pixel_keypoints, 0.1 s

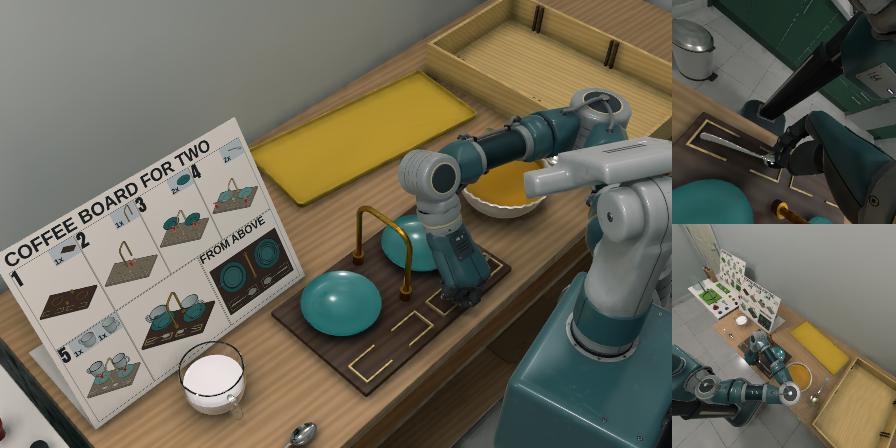R 194 108 1327, -10 61 79, 63 65 -42, 0, tips 15 42 124, 24 53 126, 6 55 125, -10 43 56, -22 42 51. Base. Camera 1090, -1 -69 -72

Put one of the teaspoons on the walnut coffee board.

R633537503612591505621607503t502509497i499495498m500496498r500500500l501499501 B500500500
